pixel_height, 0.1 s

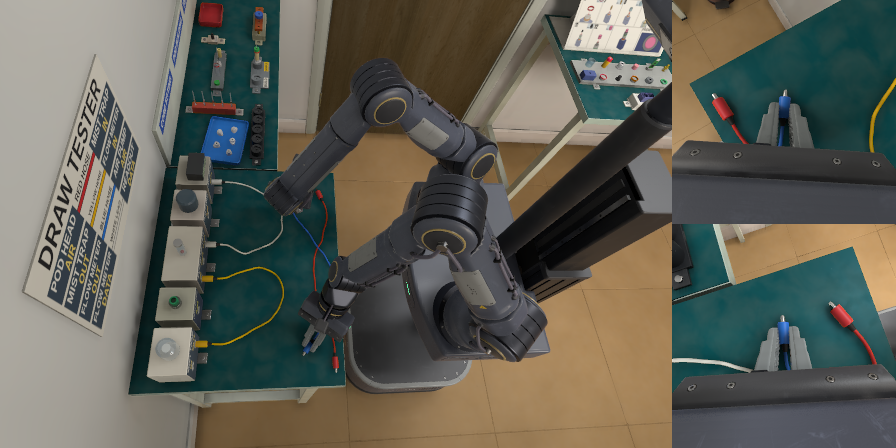R 6 970 589, 10 84 53, 98 0 -18, 12. L 64 969 193, -28 85 -45, -85 0 53, 12. Base. Camera 986, 11 88 46, 99 -13 0

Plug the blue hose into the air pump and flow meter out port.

R293193020500499500488 L310342020500500500488 B500500500
